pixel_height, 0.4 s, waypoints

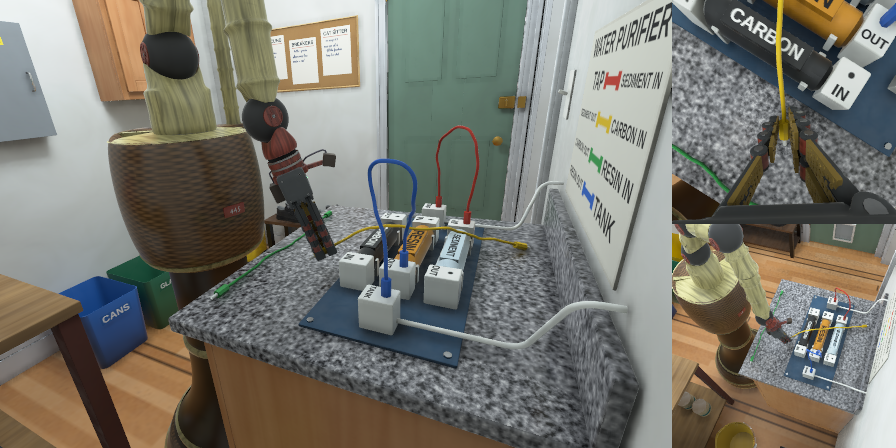R -44 301 655, 31 95 4, 15 0 -99, 14. Base. Camera 357, -2 36 93, 100 6 0

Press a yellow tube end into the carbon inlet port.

R327225111510493447486 B500500500
